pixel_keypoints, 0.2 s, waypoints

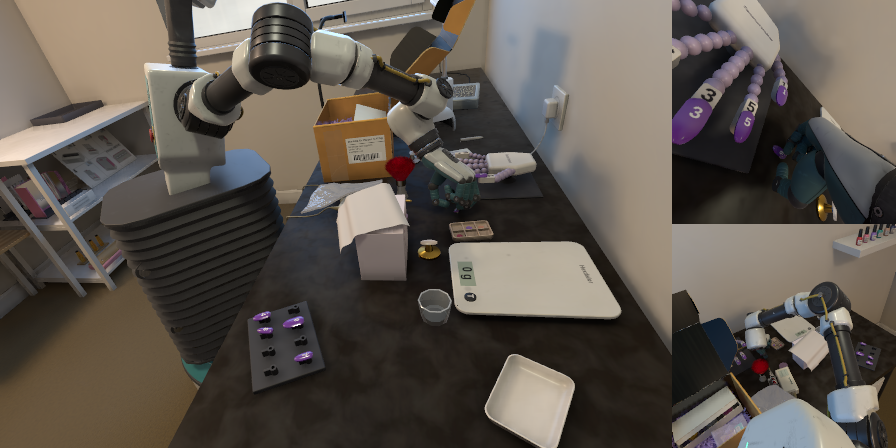R 252 -28 772, 1 94 34, 89 15 -43, 5, tips 17 32 106, 18 61 107, 7 43 74, -10 40 66, -21 39 59. Base. Camera 1195, -16 -82 -55

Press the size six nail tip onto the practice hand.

R620398500607478501622481498t500501500i499501501m499500500r500500500l500500501 B500500500
